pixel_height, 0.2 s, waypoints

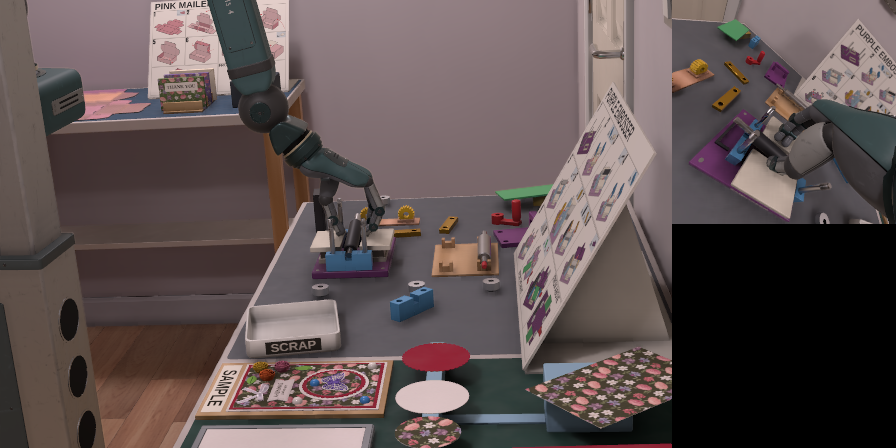R -14 533 1681, 4 100 6, 99 -3 -16, 25, tips 16 26 124, 24 66 126, 7 66 125. Base. Camera 591, -2 30 95, 100 8 0

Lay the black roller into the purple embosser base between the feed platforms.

R352221067500500500503t500497500i500500500m500501500 B500500500
